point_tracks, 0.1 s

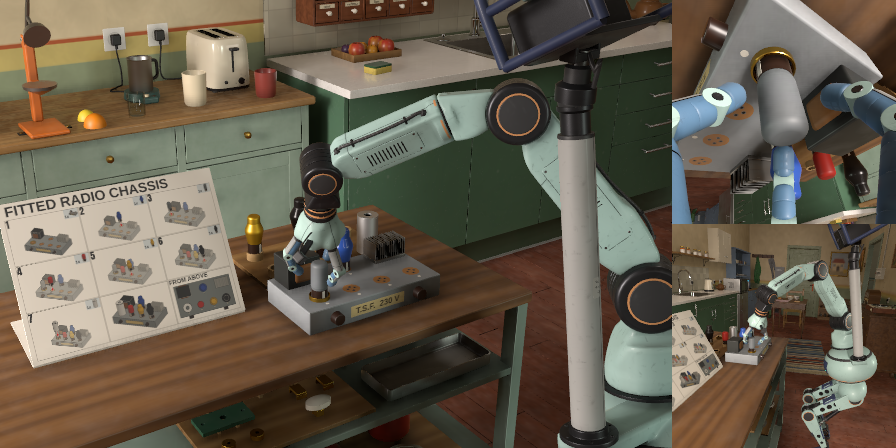R -32 85 1693, -3 71 70, -60 -57 56, 60, tips 0 -39 146, 33 19 146, -32 18 146. Base. Camera 854, 0 -92 -39
0: (319.1, 223.0, 1.609)
1: (330.6, 279.5, 1.671)
2: (306.3, 254.6, 1.716)
3: (0.000, -0.039, 0.146)
4: (0.033, 0.019, 0.146)
5: (-0.032, 0.018, 0.146)
base: (0.000, 0.000, 0.000)

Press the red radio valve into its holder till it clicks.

0: (321.1, 210.1, 1.601)
1: (333.7, 267.0, 1.665)
2: (305.1, 242.4, 1.708)
3: (0.000, -0.040, 0.146)
4: (0.035, 0.020, 0.146)
5: (-0.034, 0.020, 0.146)
